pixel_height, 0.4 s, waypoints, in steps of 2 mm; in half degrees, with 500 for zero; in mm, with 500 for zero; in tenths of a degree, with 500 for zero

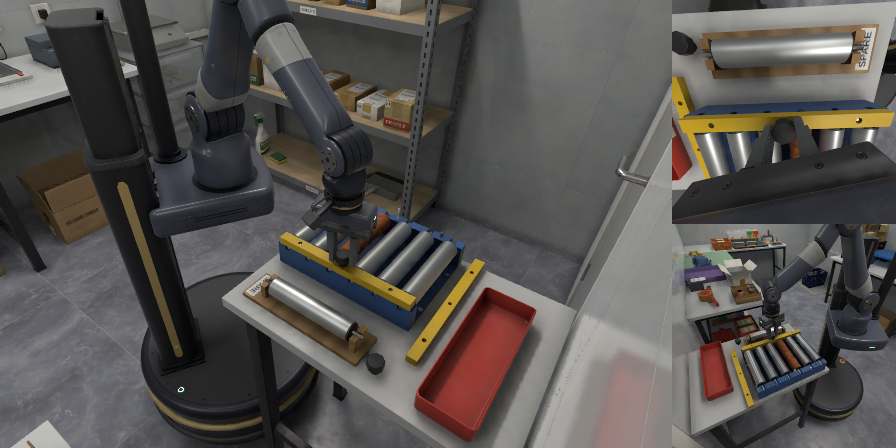R 22 558 620, 1 100 -1, -93 1 38, 30. Base. Camera 1430, 1 61 79, 100 -1 0

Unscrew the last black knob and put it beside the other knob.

R342255437499397501471 B500500500
